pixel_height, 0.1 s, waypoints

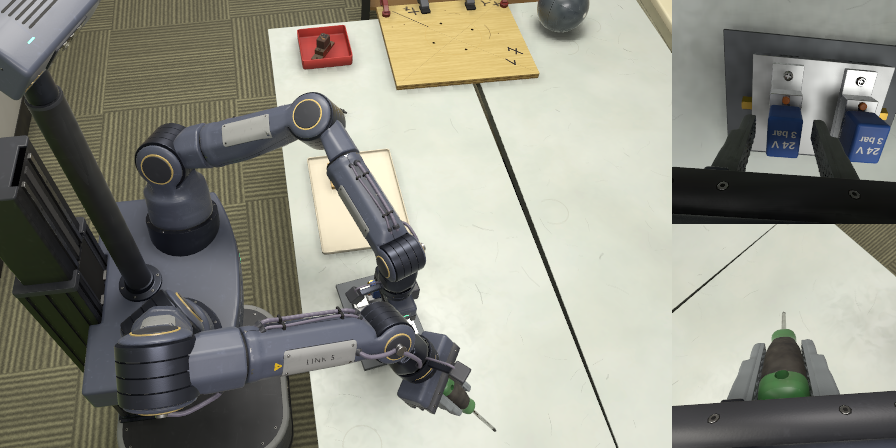R 194 976 349, 57 81 -13, -42 16 -89, 31. L 110 1140 579, -1 100 0, -29 0 96, 51. Base. Camera 1220, 0 82 58, 100 0 0

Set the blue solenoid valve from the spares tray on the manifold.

R457396244500500500469 L392303130499478496500 B500500500
